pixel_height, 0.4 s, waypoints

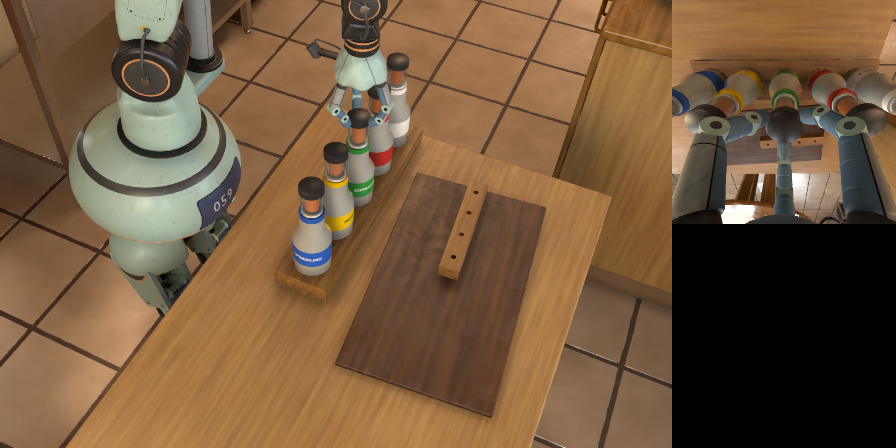R 52 894 1024, 0 100 0, 83 0 56, 37, tips 0 -26 146, 24 14 146, -22 14 146. Base. Camera 1145, 1 76 65, 100 -1 0

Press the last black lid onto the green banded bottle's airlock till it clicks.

R357121237500500500485t500528485i464477475m535480476
